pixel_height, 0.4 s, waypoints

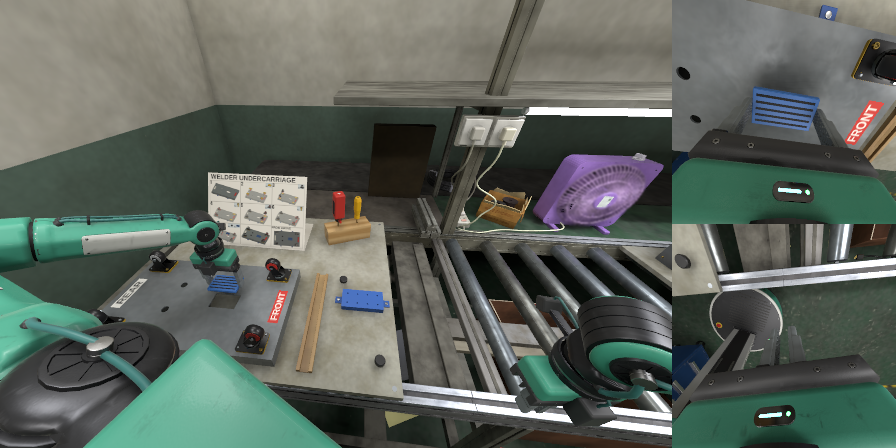R 319 457 122, 0 100 0, 100 0 -1, 13. L -342 547 451, 0 100 1, 99 0 -10, 89. Base. Camera 642, 0 59 81, 100 0 0

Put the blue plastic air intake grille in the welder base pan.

R530402185 L222293071500499500490 B500500500
